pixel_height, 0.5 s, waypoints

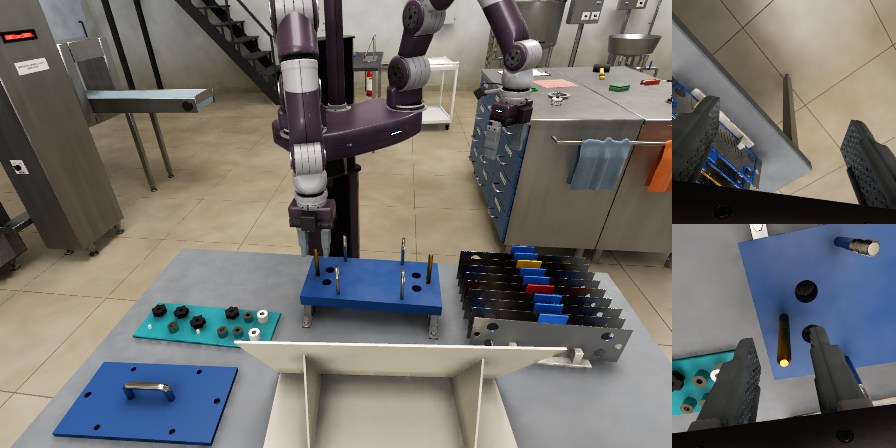R -69 503 711, 0 100 -1, 99 0 -16, 40. L 419 366 938, 0 100 0, 84 0 54, 94. Base. Camera 651, -2 52 85, 100 4 0

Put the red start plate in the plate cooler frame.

R312209252500500500554 L503148284500500500500
